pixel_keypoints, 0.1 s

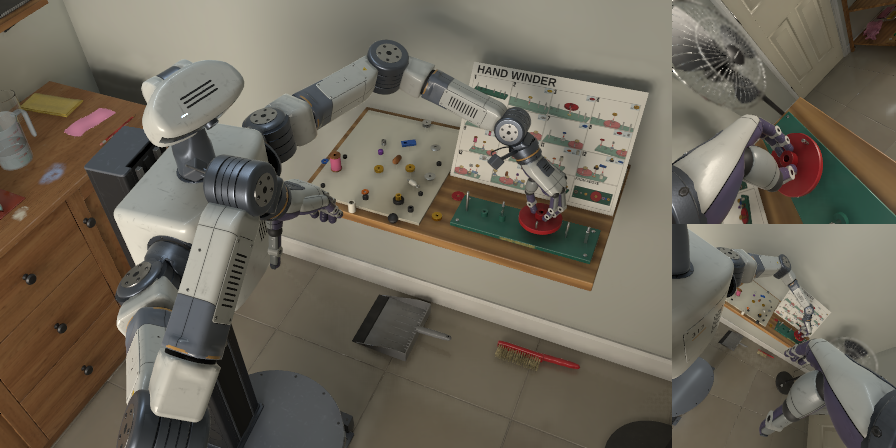R -61 19 1032, 8 71 70, 53 -63 57, 96, tips 15 -12 123, 21 106 124, 4 106 125, -13 107 122, -28 104 102. L 485 -30 1563, 10 71 69, -75 -40 52, 17, tips 16 -29 124, 24 -61 126, 6 -62 125, -10 -43 56, -22 -42 51. Base. Camera 1186, -9 -71 -70

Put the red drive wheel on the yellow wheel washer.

R450430500 L709425502699479500707484505t501479493i498512496m500510496r499501501l500500500 B500500500
